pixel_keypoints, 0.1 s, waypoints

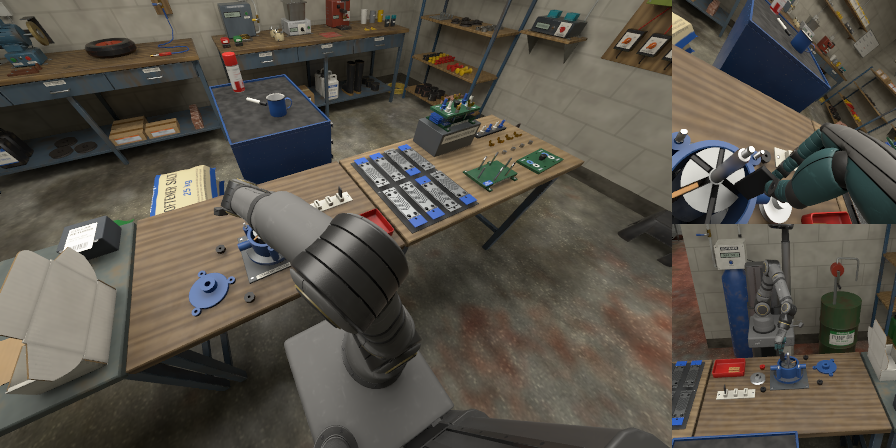R -183 -23 652, -1 60 80, 14 -79 59, 0, tips 13 31 105, 14 45 106, 6 37 56. Base. Camera 659, 0 -63 -78

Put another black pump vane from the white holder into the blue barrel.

R427445506437493506439485505t502507498i501494498m500500501 B500499500
